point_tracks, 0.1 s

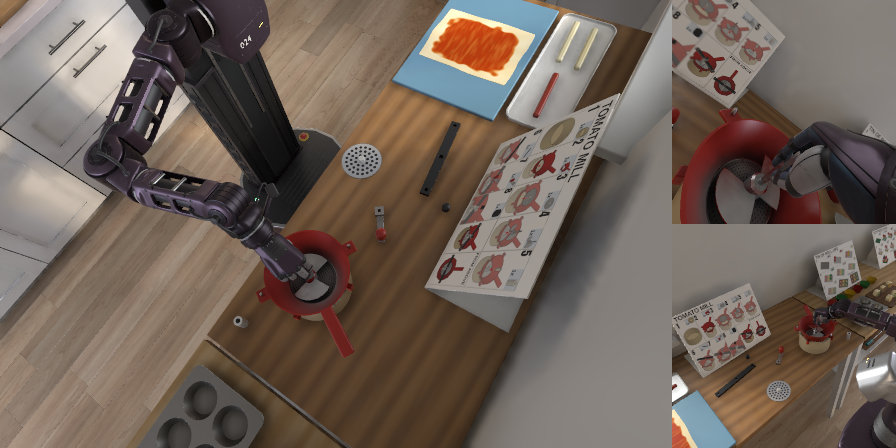R -66 90 778, 28 46 84, 68 52 -51, 0, tips 13 32 104, 19 48 106, 5 42 104, -9 36 47, -18 36 43. Base. Camera 883, -14 -37 -92
0: (278.1, 242.6, 0.677)
1: (298.8, 264.8, 0.783)
2: (305.2, 270.6, 0.773)
3: (0.013, 0.032, 0.104)
4: (0.019, 0.048, 0.106)
5: (0.005, 0.042, 0.104)
6: (-0.009, 0.036, 0.047)
7: (-0.018, 0.036, 0.043)
base: (0.000, 0.000, 0.000)

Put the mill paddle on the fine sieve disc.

0: (278.3, 243.6, 0.683)
1: (299.4, 265.7, 0.789)
2: (305.7, 271.4, 0.778)
3: (0.015, 0.042, 0.100)
4: (0.017, 0.037, 0.102)
5: (0.005, 0.044, 0.105)
